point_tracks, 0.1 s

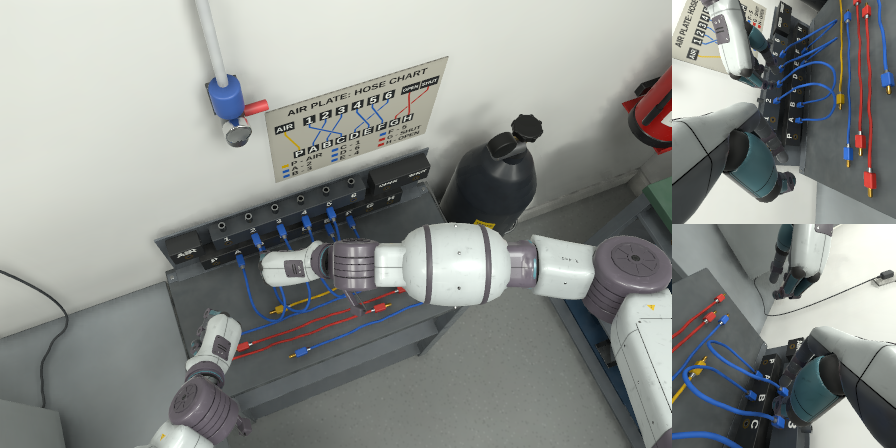R -114 71 1172, -18 -18 97, -97 17 -15, 6, tips 22 39 153, 24 77 154, 9 54 86. L -266 224 1112, -54 7 84, -41 85 -33, 6, tips 22 -39 153, 24 -77 154, 9 -54 93. Base. Camera 2059, 2 -40 -92
0: (286.3, 271.8, 1.056)
1: (286.8, 255.6, 1.174)
2: (274.7, 257.8, 1.170)
3: (0.022, 0.039, 0.153)
4: (0.024, 0.077, 0.154)
5: (0.009, 0.054, 0.086)
10: (224.6, 341.5, 1.011)
11: (198.8, 340.9, 1.107)
12: (205.2, 328.8, 1.116)
13: (0.022, -0.039, 0.153)
14: (0.024, -0.077, 0.154)
15: (0.009, -0.054, 0.093)
base: (0.000, 0.000, 0.000)

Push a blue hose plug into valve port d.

0: (298.6, 283.8, 1.049)
1: (304.0, 266.2, 1.167)
2: (291.2, 266.5, 1.165)
5: (0.008, 0.055, 0.090)
10: (231.5, 342.4, 1.020)
11: (204.0, 344.9, 1.114)
12: (209.2, 332.4, 1.123)
14: (0.024, -0.078, 0.154)
